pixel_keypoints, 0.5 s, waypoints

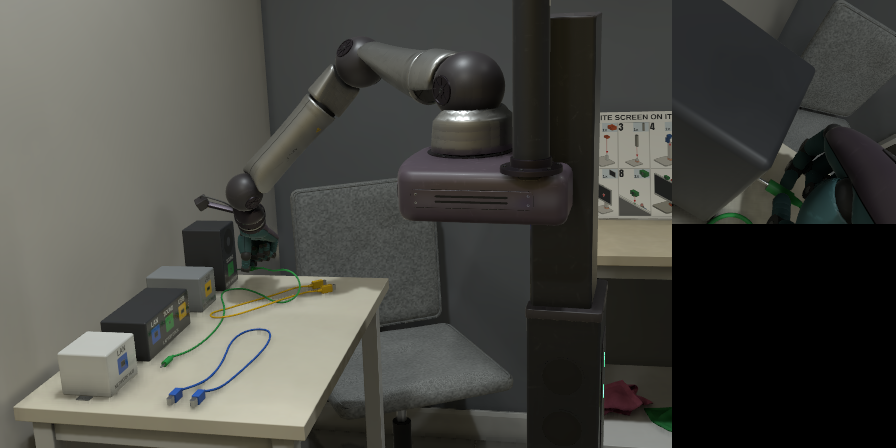R -189 108 1954, -6 97 25, 20 -23 95, 0, tips 19 35 105, 19 55 108, 6 45 63, -10 43 56, -22 42 51. Base. Camera 615, -5 -97 -25

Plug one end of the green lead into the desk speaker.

R413493501410573501412569501t500510494i501491495m500500500r500500499l500500499
